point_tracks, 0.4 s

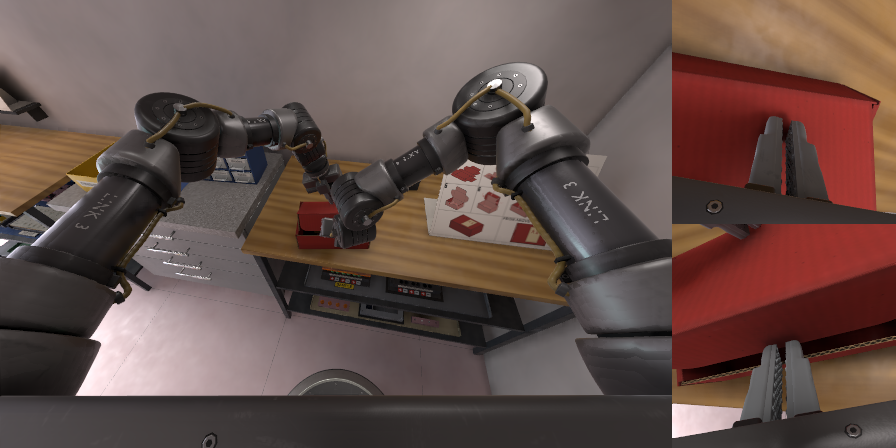R 2 21 667, -17 6 98, 98 13 16, 6. L -9 -81 736, 31 55 77, 95 -21 -23, 6. Base. Head 0 50. Camera 623, 0 -64 -77
0: (344.1, 228.5, 0.549)
1: (331.4, 229.5, 0.665)
2: (339.8, 230.6, 0.669)
10: (318.9, 171.9, 0.643)
11: (336.0, 197.5, 0.733)
12: (328.6, 199.4, 0.739)
base: (0.000, 0.000, 0.000)
head: (-0.001, 0.872)

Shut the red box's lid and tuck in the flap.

0: (346.0, 232.4, 0.529)
1: (332.2, 232.6, 0.645)
2: (341.6, 233.6, 0.649)
10: (319.1, 176.6, 0.651)
11: (336.3, 201.5, 0.740)
12: (328.4, 203.4, 0.747)
